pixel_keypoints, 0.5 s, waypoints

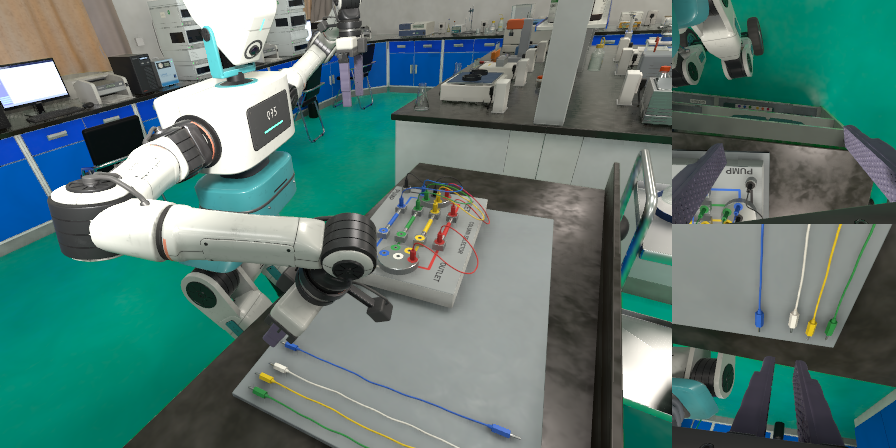R -95 175 589, -43 58 69, -47 51 -72, 21. L 54 -391 1103, 9 85 52, 31 -52 80, 128. Base. Camera 558, -8 -85 -52

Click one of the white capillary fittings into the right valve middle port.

R474672579454697565441725567 L514245500
